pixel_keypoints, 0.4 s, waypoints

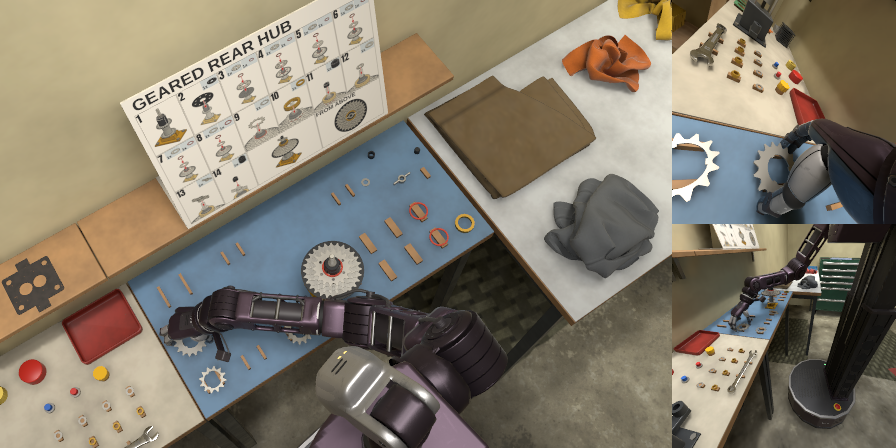R -299 237 1469, -1 40 92, -100 -1 -1, 64, tips 12 0 105, 20 76 105, 5 77 105, -8 34 51, -18 33 47. Base. Camera 2256, -1 -40 -92

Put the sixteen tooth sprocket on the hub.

R391593440415620447380618446t500506501i499497500m500498500r500500500l500500500 B500500500
